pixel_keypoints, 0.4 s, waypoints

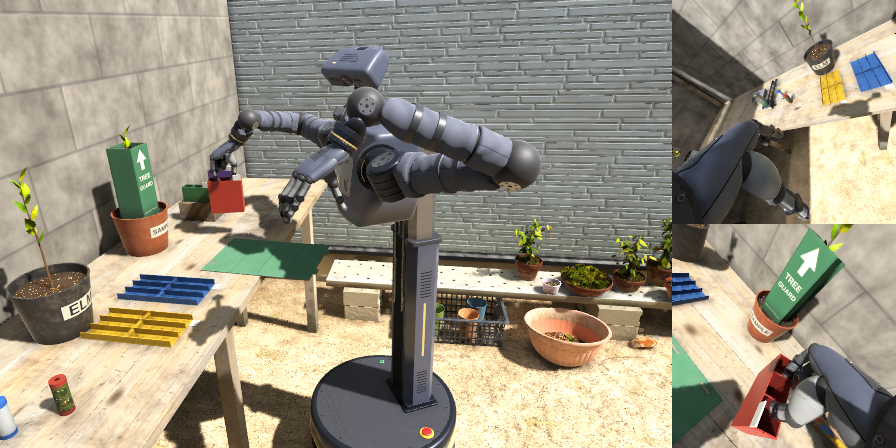R -388 -157 1649, 4 92 39, -100 6 -6, 22, tips 14 20 125, 15 69 126, 7 45 63, -10 43 56, -22 41 51. L -42 -27 941, 4 92 39, 95 -15 26, 96, tips 15 12 123, 21 -106 124, 4 -106 125, -13 -107 122, -28 -104 102. Base. Camera 688, -4 -92 -39

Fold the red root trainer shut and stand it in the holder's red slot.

R374347519383399516376399518t501509499i501491498m500500500r499500500l501500501 L475390500 B500500500
